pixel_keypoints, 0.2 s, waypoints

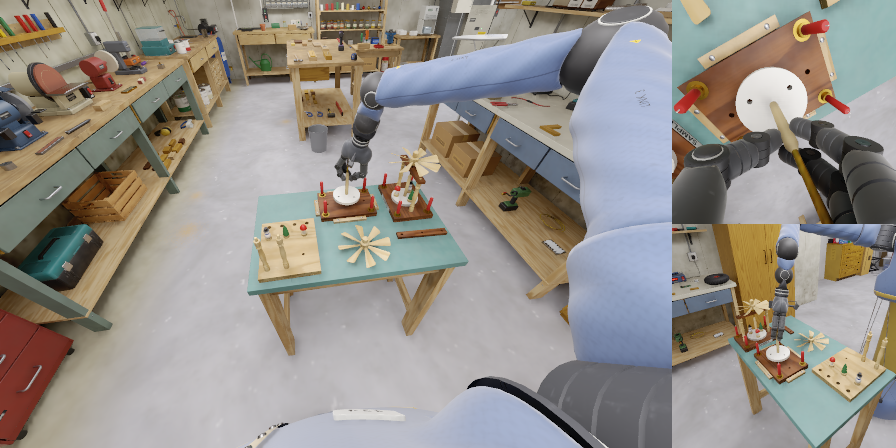R 52 -195 943, -16 46 87, -90 -43 6, 0, tips 0 -13 176, 15 15 179, -15 5 176. Base. Camera 697, 0 -70 -71

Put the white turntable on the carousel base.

R519397502514429502510426502t500508497i500490496m500500500 B500500500
